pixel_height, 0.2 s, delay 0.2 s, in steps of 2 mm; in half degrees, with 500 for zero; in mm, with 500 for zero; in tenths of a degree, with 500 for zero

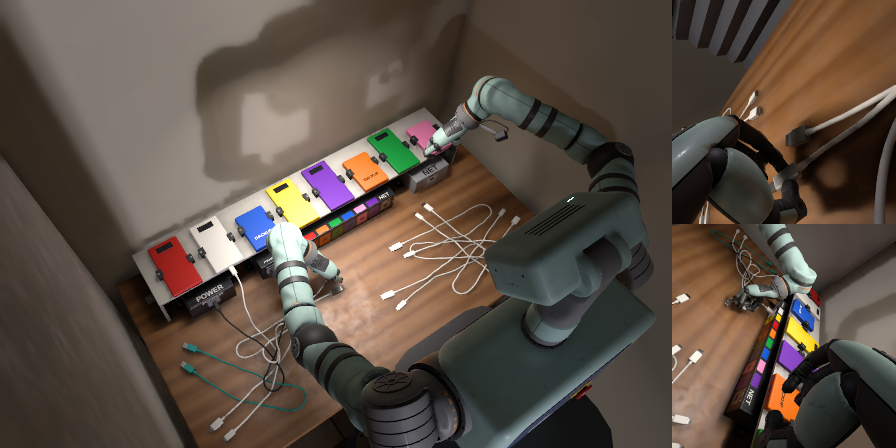R 275 1031 864, -3 100 8, -94 0 -33, 11, tips 14 22 90, 14 56 91, 5 37 63. L 13 1259 652, 12 96 27, -92 0 40, 2, tips 14 -29 91, 15 -49 91, 5 -38 52. Base. Camera 2074, 2 84 54, 100 -2 0

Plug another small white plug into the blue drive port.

R437155521500500500501t500500500i500500500m500500500 L328278399502504500499t501495498i501505498m500500500 B500500500
